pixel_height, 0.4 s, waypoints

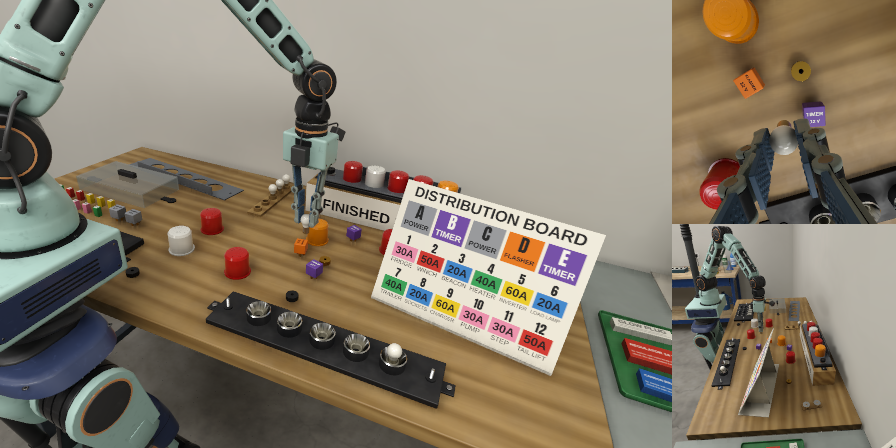R -32 416 765, -1 100 0, 90 1 -43, 23. Base. Camera 558, 4 49 87, 100 -8 0

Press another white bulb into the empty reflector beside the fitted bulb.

R334258126500500500489 B500500500
